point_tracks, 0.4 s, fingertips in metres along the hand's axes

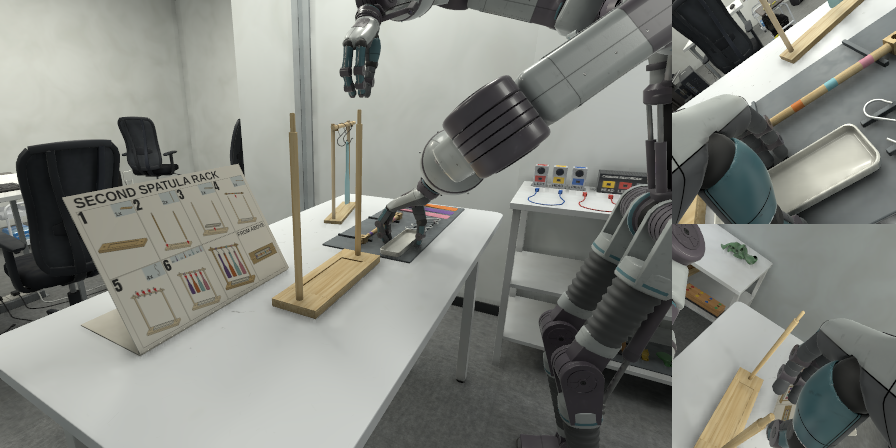R 62 -323 927, 1 95 30, -51 26 -82, 29, tips 21 33 153, 33 83 154, 9 83 154. L 199 43 1158, 0 95 31, 86 16 -48, 73, tips 22 -11 153, 29 -105 155, 6 -105 155. Base. Camera 420, -1 -95 -30
0: (361.5, 32.8, 0.891)
1: (365.7, 88.2, 0.947)
2: (356.3, 87.8, 0.907)
3 thumb: (0.021, 0.033, 0.153)
4 index: (0.033, 0.083, 0.154)
5 middle: (0.009, 0.083, 0.154)
10: (403.9, 198.5, 1.121)
11: (416.5, 240.3, 1.135)
12: (387.0, 234.7, 1.180)
13 thumb: (0.022, -0.011, 0.153)
14 index: (0.029, -0.105, 0.155)
15 middle: (0.006, -0.105, 0.155)
base: (0.000, 0.000, 0.000)

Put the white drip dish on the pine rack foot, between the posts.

0: (361.4, 32.8, 0.891)
1: (365.6, 88.3, 0.947)
2: (356.2, 87.8, 0.907)
3 thumb: (0.021, 0.034, 0.153)
5 middle: (0.009, 0.084, 0.155)
10: (403.9, 198.5, 1.121)
11: (414.7, 240.0, 1.138)
12: (388.7, 235.0, 1.178)
13 thumb: (0.022, -0.017, 0.153)
14 index: (0.029, -0.101, 0.155)
15 middle: (0.006, -0.100, 0.155)
